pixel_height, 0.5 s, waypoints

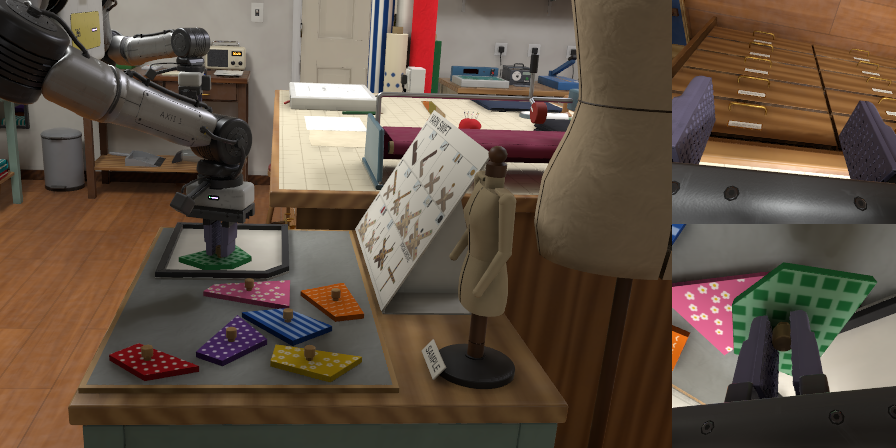R -167 389 1083, 0 100 0, -97 0 24, 13. L -356 302 1842, 0 100 0, -7 0 100, 94. Base. Camera 482, 1 30 95, 100 -4 0

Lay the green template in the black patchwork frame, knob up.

R254230084501434500487 L191111180 B500500500
